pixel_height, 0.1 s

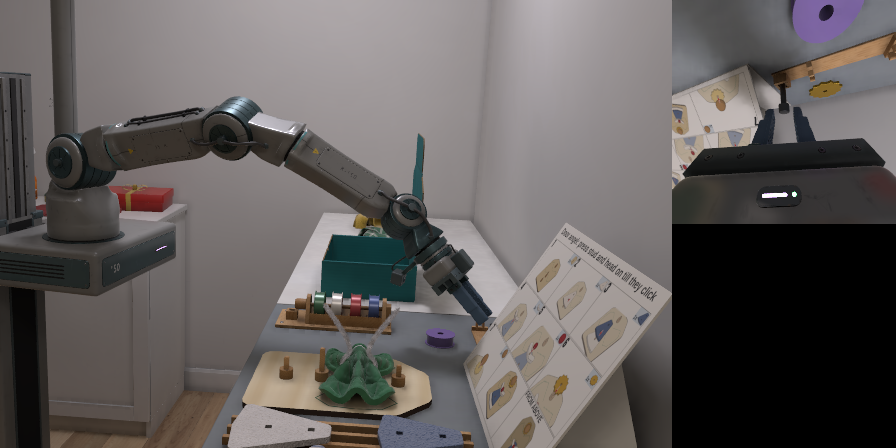R 276 369 1158, 64 71 -28, 40 0 92, 26. Base. Camera 454, 1 18 98, 100 -4 0

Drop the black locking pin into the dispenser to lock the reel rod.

R482315083 B500500500
